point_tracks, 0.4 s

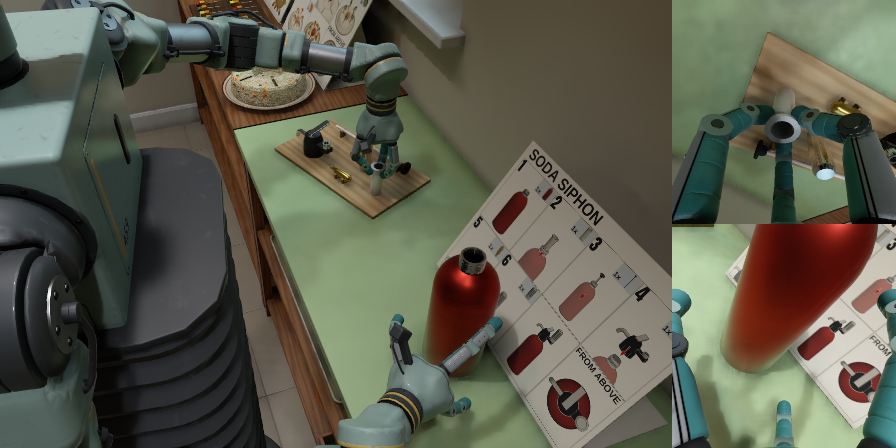R 176 189 880, 57 -35 75, 81 40 -43, 142, tips 0 -93 140, 81 47 140, -81 47 140. L 89 -119 1245, 1 73 69, -99 11 -10, 19, tips 0 17 145, 15 -10 146, -16 -9 146. Base. Camera 850, 0 -73 -69
0: (413.9, 392.6, 0.790)
1: (404.9, 322.4, 0.915)
2: (500.8, 375.3, 0.845)
3: (0.000, -0.093, 0.140)
4: (0.081, 0.047, 0.140)
5: (-0.081, 0.047, 0.140)
10: (379.2, 120.2, 1.163)
11: (367.7, 168.6, 1.243)
12: (385.7, 166.8, 1.247)
13: (0.000, 0.017, 0.145)
14: (0.015, -0.010, 0.146)
15: (-0.016, -0.009, 0.146)
base: (0.000, 0.000, 0.000)

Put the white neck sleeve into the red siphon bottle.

0: (430.2, 373.3, 0.820)
1: (419.7, 306.8, 0.943)
2: (513.3, 356.7, 0.874)
4: (0.081, 0.046, 0.140)
10: (379.3, 120.3, 1.162)
11: (371.1, 168.3, 1.244)
12: (382.4, 167.2, 1.246)
13: (0.000, 0.005, 0.140)
14: (-0.001, -0.001, 0.137)
15: (0.002, -0.001, 0.137)
